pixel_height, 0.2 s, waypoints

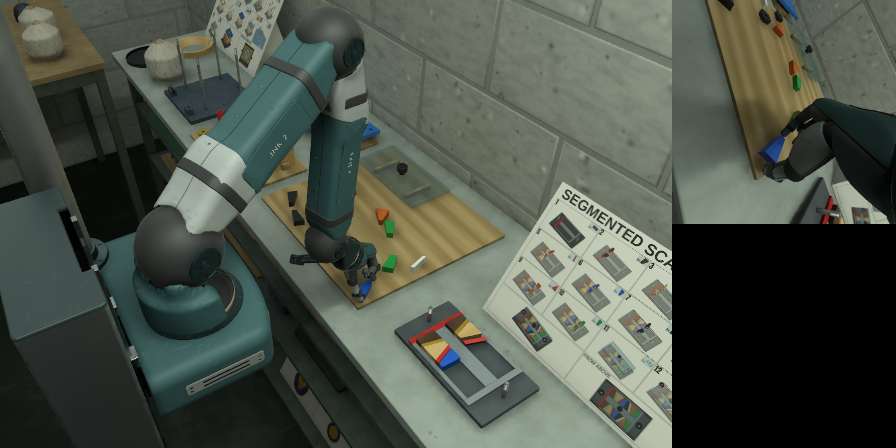R 48 911 862, 19 98 -10, 44 0 90, 33, tips 15 14 124, 15 80 126, 7 44 74. Base. Camera 939, -1 65 76, 100 2 0

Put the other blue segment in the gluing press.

R365285028500500500492t500505500i500495500m500500500 B500500500
